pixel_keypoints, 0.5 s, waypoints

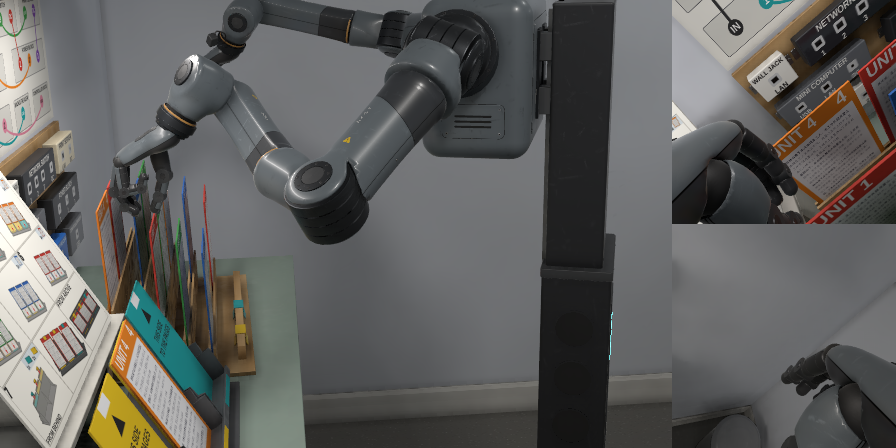R -283 -274 2151, 4 96 28, -75 -16 64, 96, tips 17 -13 122, 29 106 123, 6 107 125, -18 107 121. L -306 -31 1519, 3 96 28, 100 -4 4, 14, tips 17 -31 123, 25 -62 124, 6 -63 124, -13 -41 66. Base. Camera 689, -4 -96 -28

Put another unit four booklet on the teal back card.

R371239500392322500358315500 L330320619336419617315417615t500500500i500500500m500501500r500500500 B500500500
